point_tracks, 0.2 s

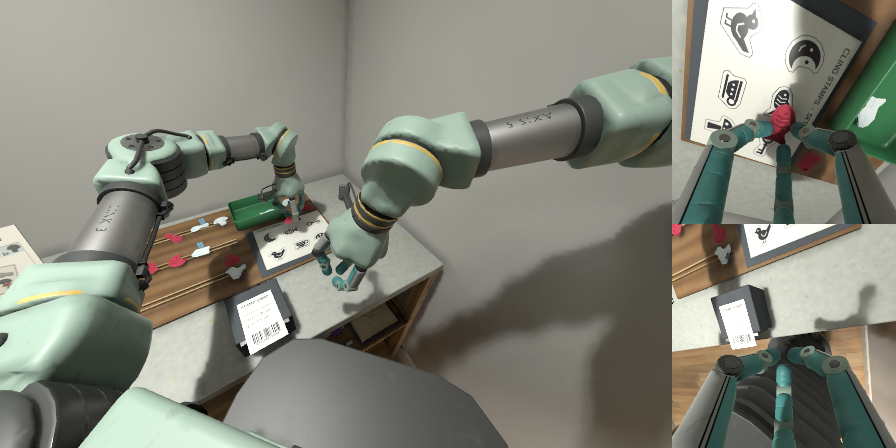R 0 88 406, -32 64 70, 92 40 5, 11, tips 0 -14 147, 12 7 147, -12 7 147. L -141 -33 728, 0 74 68, -99 -10 11, 24, tips 0 17 147, 19 -12 147, -17 -10 147. Base. Camera 538, 0 -74 -67
0: (361.1, 230.3, 0.323)
1: (326.9, 268.0, 0.406)
2: (342.7, 274.7, 0.407)
3: (0.000, -0.014, 0.147)
4: (0.012, 0.007, 0.147)
5: (-0.012, 0.007, 0.147)
10: (286.3, 180.9, 0.647)
11: (285.2, 212.2, 0.731)
12: (298.3, 213.4, 0.726)
13: (0.000, 0.017, 0.147)
14: (0.019, -0.012, 0.147)
15: (-0.017, -0.010, 0.147)
base: (0.000, 0.000, 0.000)

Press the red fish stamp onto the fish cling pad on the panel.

0: (361.2, 230.3, 0.323)
1: (326.9, 267.9, 0.406)
2: (343.0, 274.7, 0.407)
10: (286.3, 182.1, 0.649)
11: (287.4, 213.3, 0.731)
12: (296.0, 214.2, 0.728)
13: (0.000, 0.007, 0.142)
14: (0.005, -0.003, 0.140)
15: (-0.005, -0.003, 0.140)
